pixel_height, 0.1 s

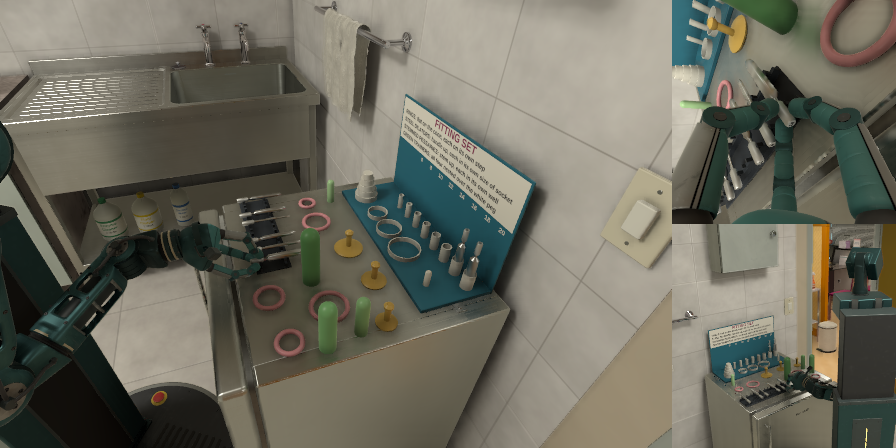R -167 558 592, 78 56 27, -53 83 -19, 10, tips 0 -13 153, 12 7 153, -11 6 153. Base. Camera 588, 1 61 79, 100 -2 0

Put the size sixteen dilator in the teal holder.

R252257034500500500490t500505498i495497497m505497497 B500500500
